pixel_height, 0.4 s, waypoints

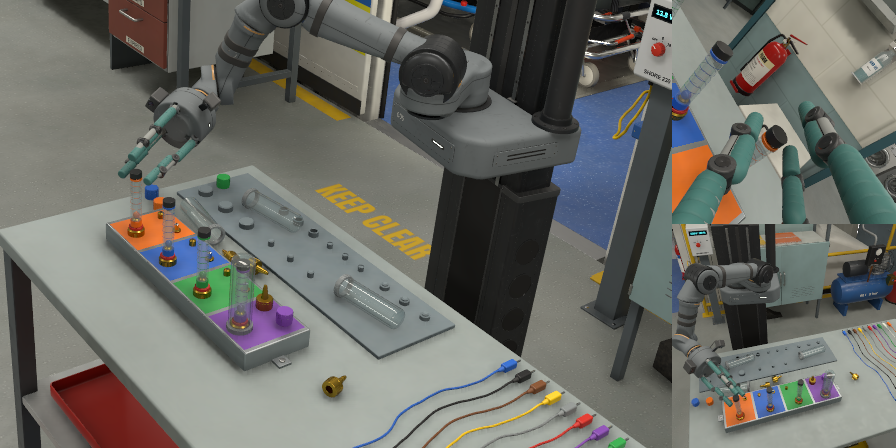R -264 826 1584, -36 17 -92, -7 -99 -16, 42. Base. Camera 990, 5 50 87, 100 -9 0

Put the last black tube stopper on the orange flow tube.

R135168165546499480500 B500500500
